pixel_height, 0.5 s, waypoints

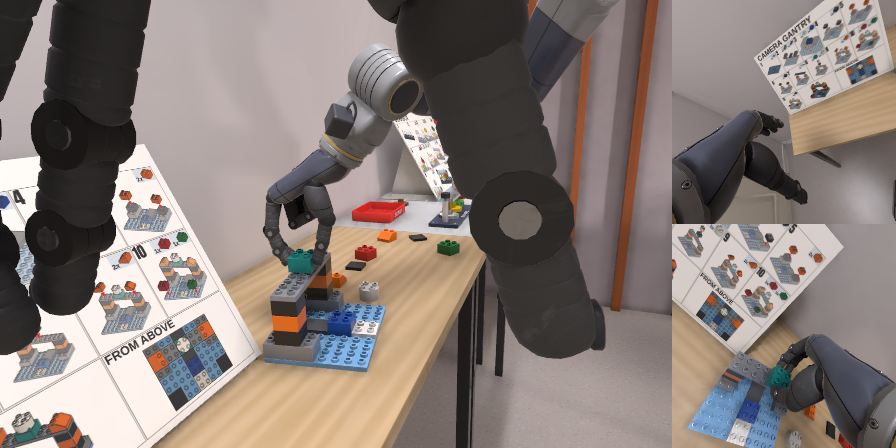R -55 182 540, 0 100 0, -96 0 29, 25, tips 16 25 124, 23 65 125, 5 66 125, -10 43 56, -22 42 51. L -19 37 89, 0 100 0, 98 0 -21, 96, tips 15 12 123, 21 -106 124, 4 -106 125, -13 -107 122, -28 -104 102. Base. Camera 296, -1 26 97, 100 5 0

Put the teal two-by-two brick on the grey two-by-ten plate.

R299256111500500500485t503535486i498480492m500485493r500499500l500500500 L261284259500500500500 B500500500
